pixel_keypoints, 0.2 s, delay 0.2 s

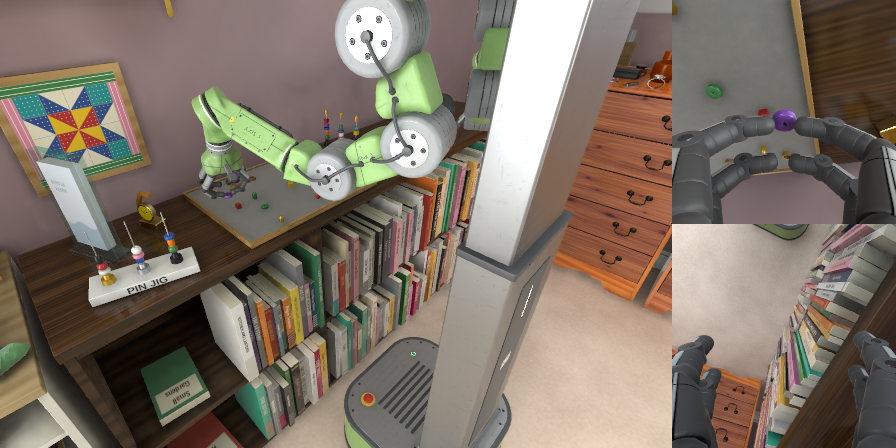R 482 -301 1271, 3 83 55, -93 -18 32, 126, tips 18 -74 147, 18 74 147, -18 74 147, -18 -74 147. L -293 -88 971, -14 62 77, -88 29 -39, 15, tips 18 15 130, 18 -15 130, -18 -13 129, -18 12 129. Base. Camera 549, -3 -83 -55

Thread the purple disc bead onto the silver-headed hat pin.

R642318500 L346401394352459407359456402t500499499i500503499m500500500r500500500
